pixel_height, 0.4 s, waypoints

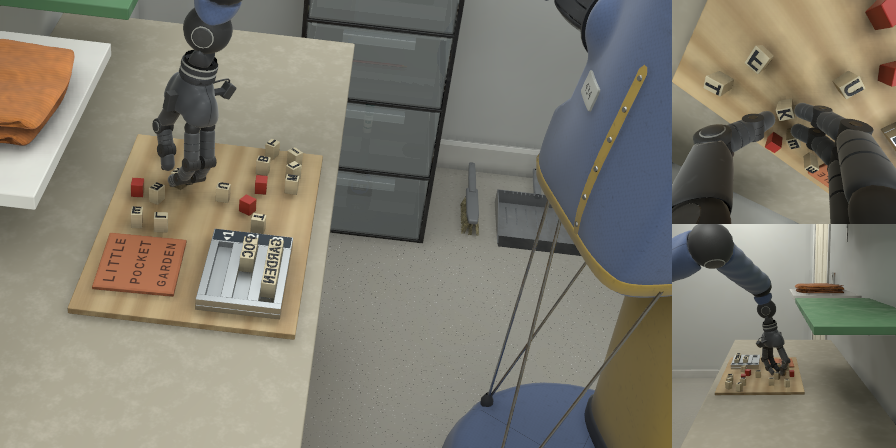R -176 1097 1562, -18 98 -6, 61 7 -79, 23, tips 0 -24 176, 15 23 178, -15 21 177. Base. Camera 1148, 5 61 79, 100 -9 0

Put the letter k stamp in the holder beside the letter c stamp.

R175154077502500496501t500500500i500500500m500501500 B500500500
